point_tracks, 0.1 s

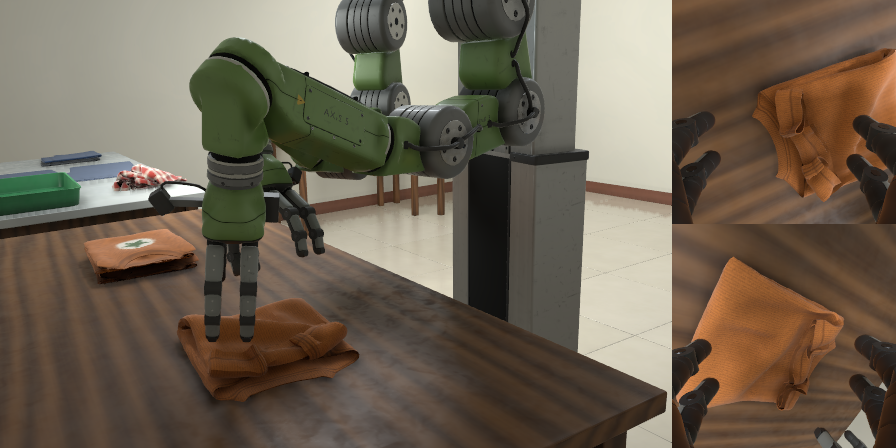R -87 47 905, 23 97 -10, 76 -25 -60, 115, tips 18 -66 146, 18 65 147, -18 65 147, -18 -66 147. L -123 89 730, -9 91 40, -11 -41 91, 110, tips 18 63 146, 18 -63 146, -18 -63 146, -18 63 146. Base. Camera 1156, -5 -97 -24
0: (257.8, 176.5, 0.917)
1: (244.6, 264.7, 0.945)
2: (309.7, 244.8, 0.864)
3: (0.018, -0.066, 0.146)
4: (0.018, 0.065, 0.147)
5: (-0.018, 0.065, 0.147)
6: (-0.018, -0.066, 0.147)
10: (233.5, 204.0, 0.682)
11: (233.2, 271.7, 0.789)
12: (228.8, 329.0, 0.671)
13: (0.018, 0.063, 0.146)
14: (0.018, -0.063, 0.146)
15: (-0.018, -0.063, 0.146)
16: (-0.018, 0.063, 0.146)
base: (0.000, 0.000, 0.000)

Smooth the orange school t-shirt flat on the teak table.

0: (249.8, 178.9, 0.923)
1: (232.9, 266.9, 0.944)
2: (303.7, 246.6, 0.876)
6: (-0.018, -0.065, 0.147)
10: (237.7, 204.1, 0.683)
11: (242.1, 270.5, 0.792)
12: (225.2, 328.4, 0.673)
15: (-0.018, -0.062, 0.147)
